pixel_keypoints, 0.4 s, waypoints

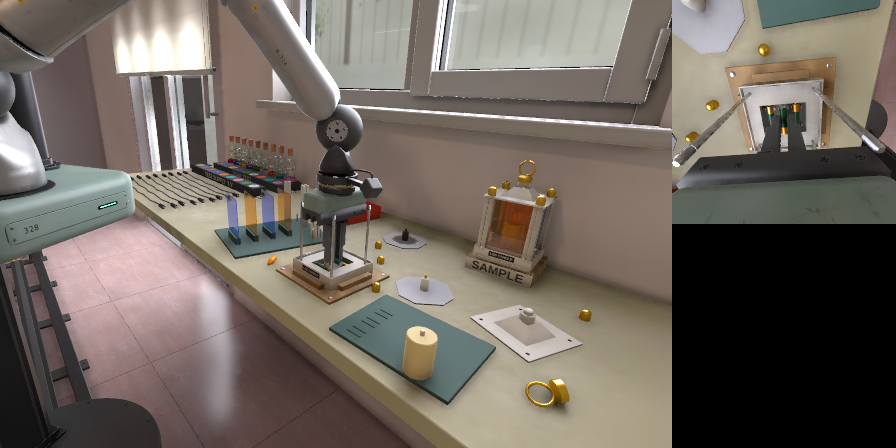R -5 56 661, -5 94 33, -73 19 -65, 8. Base. Camera 1052, 5 -94 -33

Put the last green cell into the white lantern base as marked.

R499455504500548499493552508 B500500500
